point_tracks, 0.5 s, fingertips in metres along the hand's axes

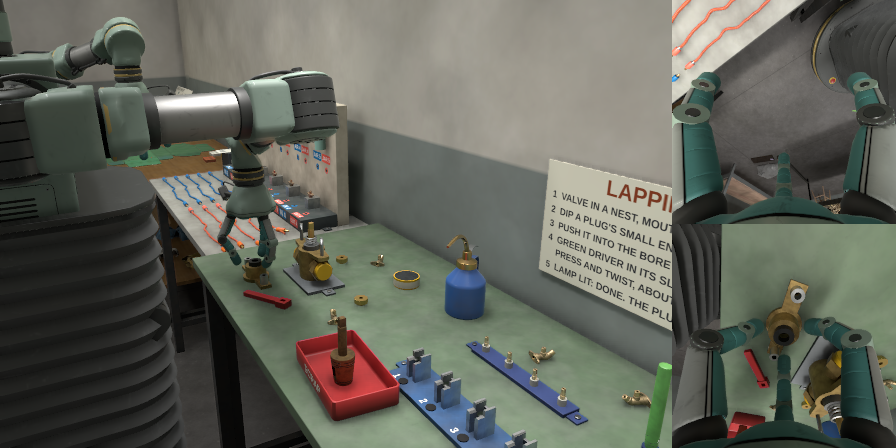R -161 64 1127, 3 95 32, 97 -11 23, 53, tips 0 -34 147, 30 17 147, -30 17 147. L -456 -176 1309, 2 95 32, 43 28 -86, 142, tips 0 82 147, 71 -41 147, -71 -41 147. Base. Camera 468, -3 -95 -32
0: (249.3, 197.0, 1.088)
1: (235.4, 257.3, 1.118)
2: (272.0, 253.0, 1.135)
3 thumb: (0.000, -0.034, 0.147)
4 index: (0.030, 0.017, 0.147)
5 middle: (-0.030, 0.017, 0.147)
10: (130.2, 93.8, 1.270)
11: (142.5, 153.0, 1.239)
12: (133.0, 141.3, 1.378)
13 thumb: (0.000, 0.082, 0.147)
14 index: (0.071, -0.041, 0.147)
15 middle: (-0.071, -0.041, 0.147)
base: (0.000, 0.000, 0.000)

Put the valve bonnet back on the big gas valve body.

0: (250.3, 208.4, 1.095)
1: (237.1, 269.3, 1.119)
2: (271.7, 262.2, 1.149)
3 thumb: (0.000, -0.034, 0.146)
4 index: (0.030, 0.018, 0.147)
10: (130.3, 93.8, 1.270)
11: (142.5, 153.0, 1.239)
12: (133.1, 141.3, 1.378)
